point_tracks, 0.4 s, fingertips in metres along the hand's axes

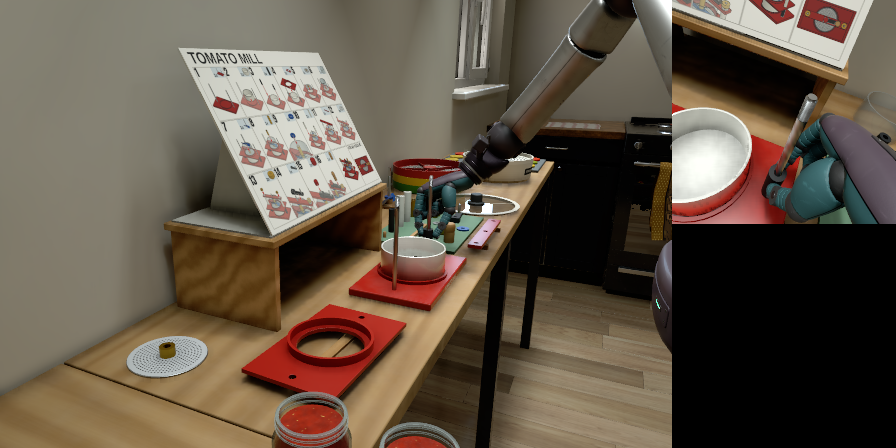R 188 14 1091, -21 98 -5, -89 -17 42, 7, tips 16 31 124, 16 60 126, 7 45 63, -10 43 56, -22 42 51. Base. Camera 395, 0 -96 -29
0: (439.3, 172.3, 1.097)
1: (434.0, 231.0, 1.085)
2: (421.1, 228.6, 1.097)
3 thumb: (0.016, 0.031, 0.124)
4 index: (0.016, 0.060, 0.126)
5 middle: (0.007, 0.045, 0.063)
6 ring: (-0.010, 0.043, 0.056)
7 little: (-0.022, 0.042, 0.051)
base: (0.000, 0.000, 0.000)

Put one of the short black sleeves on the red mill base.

0: (439.3, 172.3, 1.097)
1: (437.9, 231.6, 1.082)
2: (417.4, 227.9, 1.100)
3 thumb: (0.015, 0.020, 0.124)
4 index: (0.015, 0.073, 0.125)
5 middle: (0.007, 0.042, 0.067)
6 ring: (-0.010, 0.039, 0.060)
7 little: (-0.021, 0.040, 0.056)
